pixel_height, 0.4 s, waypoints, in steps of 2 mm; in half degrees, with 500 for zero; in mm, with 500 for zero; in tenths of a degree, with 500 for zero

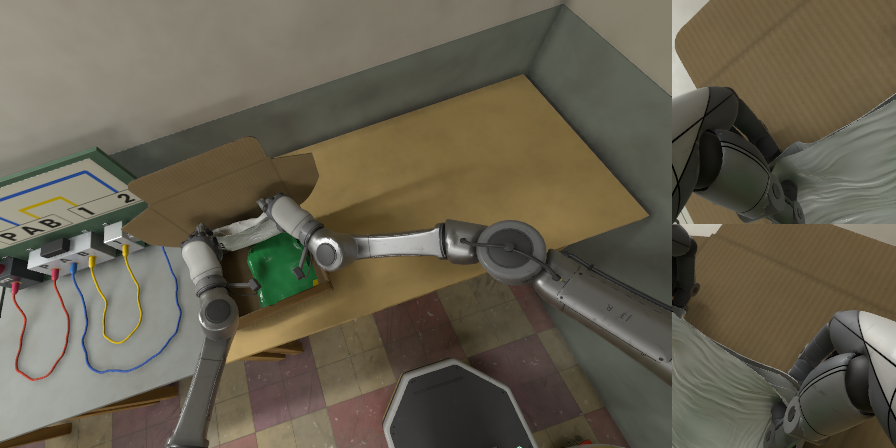R -261 669 357, -59 64 49, -46 -77 45, 0, tips 18 41 122, 20 56 124, 7 49 67, -11 46 60. L -407 669 298, -32 64 70, 31 77 -56, 0, tips 18 -40 122, 20 -56 124, 7 -49 68, -11 -46 60. Base. Camera 1693, -11 90 42, 99 12 0

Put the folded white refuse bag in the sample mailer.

R278238466476486472500t504532483i507471477m500499500r500499501 L225260467460500477501t504468483i507529476m500500500r500501500 B500500500
